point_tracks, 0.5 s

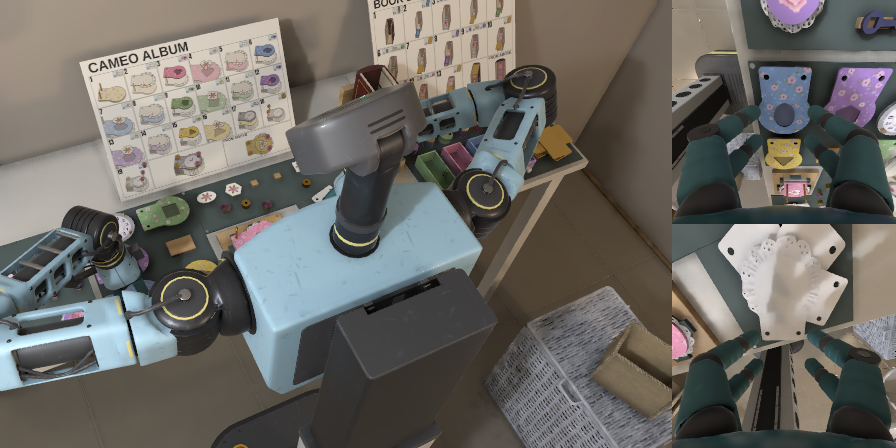R 30 -10 1437, -10 67 74, 98 -7 19, 48, tips 19 -32 131, 19 32 131, -19 32 131, -19 -32 131. L -377 121 1292, 7 51 86, -46 -75 48, 48, tips 19 32 131, 19 -32 131, -19 -32 131, -19 32 131. Base. Camera 1204, 12 -59 -80
0: (356.4, 176.9, 1.348)
1: (333.6, 219.3, 1.430)
2: (365.3, 217.2, 1.443)
3: (0.019, -0.032, 0.131)
4: (0.019, 0.032, 0.131)
5: (-0.019, 0.032, 0.131)
6: (-0.019, -0.032, 0.131)
10: (111.2, 257.9, 1.189)
11: (127.5, 273.4, 1.308)
12: (139.3, 302.3, 1.275)
13: (0.019, 0.032, 0.131)
14: (0.019, -0.032, 0.131)
15: (-0.019, -0.032, 0.131)
16: (-0.019, 0.032, 0.131)
base: (0.000, 0.000, 0.000)

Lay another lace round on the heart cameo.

0: (354.5, 185.0, 1.368)
1: (332.0, 226.3, 1.450)
2: (363.3, 224.2, 1.463)
10: (112.8, 265.8, 1.208)
11: (128.7, 280.2, 1.327)
12: (140.4, 308.9, 1.295)
13: (0.019, 0.033, 0.131)
14: (0.019, -0.033, 0.131)
15: (-0.019, -0.032, 0.130)
16: (-0.019, 0.031, 0.130)
